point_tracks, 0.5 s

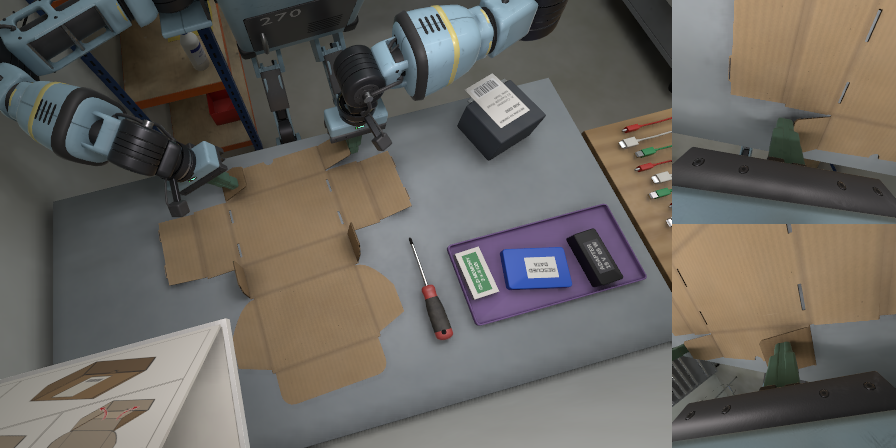R -220 -86 742, 44 16 89, -85 40 34, 0. L 36 -166 764, 0 33 94, -95 29 -11, 0. Base. Camera 703, -4 -32 -95
0: (183.2, 164.5, 0.636)
1: (233.5, 179.7, 0.739)
2: (226.4, 184.0, 0.746)
10: (355.0, 110.8, 0.651)
11: (347.4, 147.0, 0.763)
12: (356.2, 144.5, 0.765)
base: (0.000, 0.000, 0.000)

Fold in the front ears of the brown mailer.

0: (195.2, 166.9, 0.655)
1: (242.8, 181.4, 0.757)
2: (235.8, 185.6, 0.764)
10: (361.4, 109.4, 0.653)
11: (346.6, 147.2, 0.762)
12: (355.5, 145.3, 0.766)
